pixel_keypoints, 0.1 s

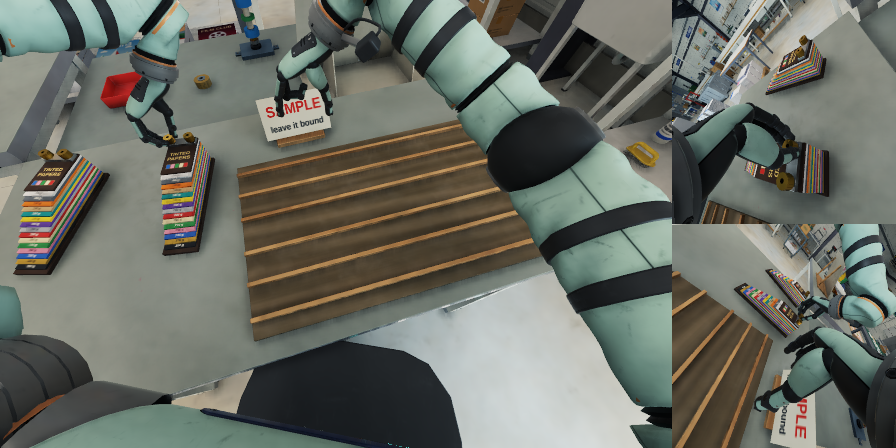R -56 -199 423, 3 48 87, -100 3 2, 50, tips 13 -3 104, 12 82 105, 5 36 62. L -344 -178 492, 3 49 87, 68 -65 34, 9, tips 14 -29 104, 20 -50 105, 5 -50 105. Base. Head 9 49. Camera 423, -3 -48 -87

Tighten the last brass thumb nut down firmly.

R454208500486328500450331500t499501500i500500500m500501499 L285280499336365495328372504t497479491i499510496m499512494
